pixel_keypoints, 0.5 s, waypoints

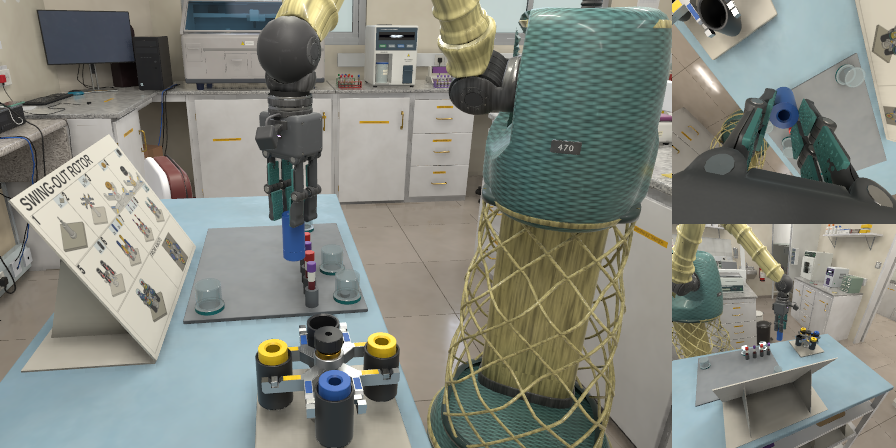R -66 -24 771, -1 92 38, -77 -25 58, 31. Camera 475, 1 -93 -37

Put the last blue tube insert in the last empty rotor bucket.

R485412298492551321479545298
